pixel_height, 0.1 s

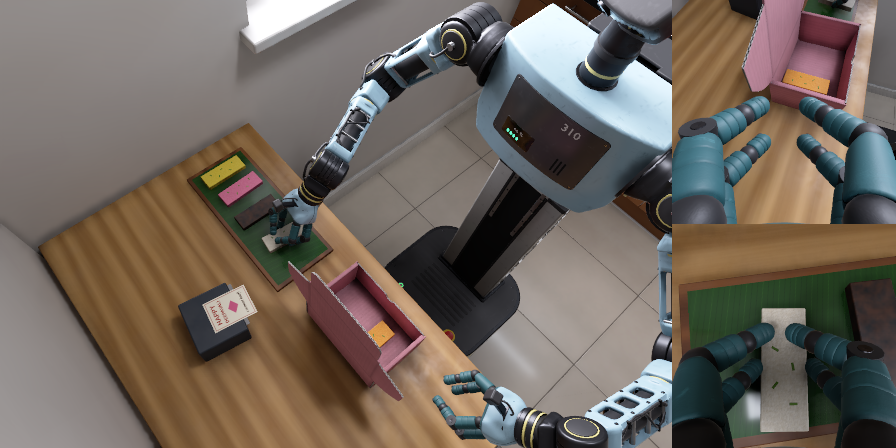R -86 1043 514, -49 82 -30, -53 -1 85, 8, tips 19 -15 127, 19 9 126, -19 26 131, -19 -26 131. L 238 883 125, -65 64 41, 53 0 85, 23, tips 19 20 131, 19 -19 131, -19 -19 131, -19 20 131. Base. Camera 1079, 4 89 46, 100 -4 0

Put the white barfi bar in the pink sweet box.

R279227070500500500527t500489503i500517505m500499500r500501501 L449395196500500500501t500499500i500500500m500500500r500500500 B500500500
